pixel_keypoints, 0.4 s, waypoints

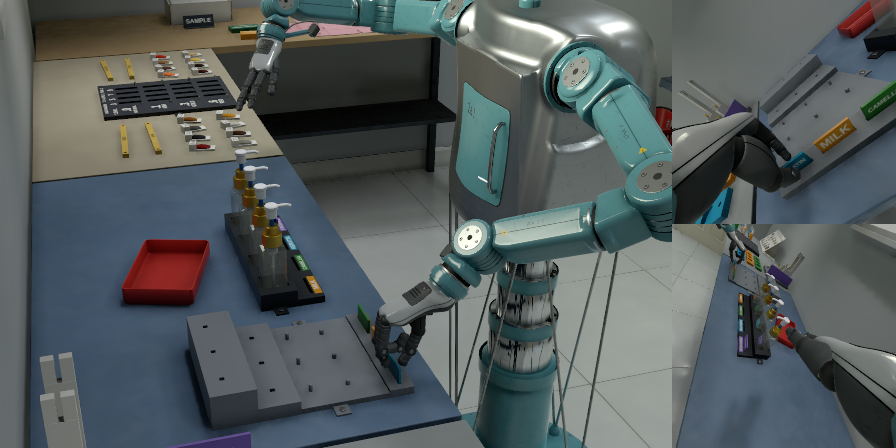R -153 -270 2000, 0 90 43, -39 39 -83, 30, tips 56 104 75, 26 143 97, 4 153 102. L 92 210 1404, -13 91 39, 92 -4 38, 6, tips 16 -32 124, 16 -62 125, 6 -44 74. Base. Camera 839, 0 -90 -43

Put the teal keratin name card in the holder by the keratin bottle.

R429238500t501500500m500500500 L568600500562700499551702501t499495500i500504500m500500500
